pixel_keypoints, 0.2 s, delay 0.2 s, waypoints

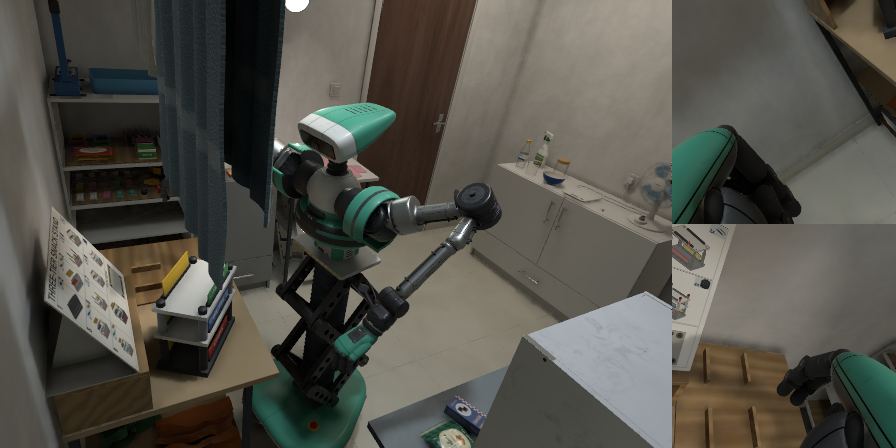R -485 -73 1331, -21 86 46, -97 -24 -1, 69, tips 15 5 124, 23 89 125, 6 89 125, -10 40 66, -21 39 59. L 16 368 1101, -14 88 46, 86 -12 49, 0, tips 21 -44 80, 18 -47 124, 6 -44 74, -10 -40 66, -22 -38 60. Base. Camera 1014, 13 -87 -47

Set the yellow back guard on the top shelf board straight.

R345409500359468501329457501t500500500i500500500m500500500r500500500l500500500 L512661499509712499502715499t501499501i500500500m500500500r500500501l500500500 B500500500
